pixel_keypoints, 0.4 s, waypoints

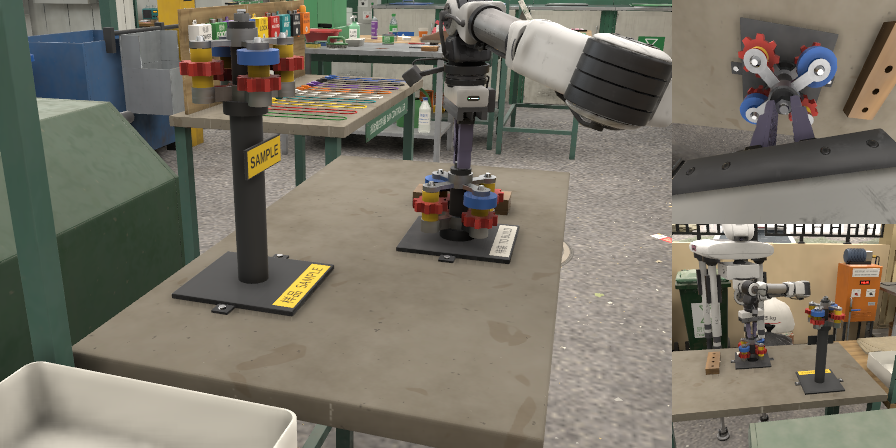R 204 -105 1143, 1 94 33, -4 -33 94, 18. Base. Camera 1265, 0 -94 -33

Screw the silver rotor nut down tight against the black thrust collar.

R628290499623405504626399495 B500500500
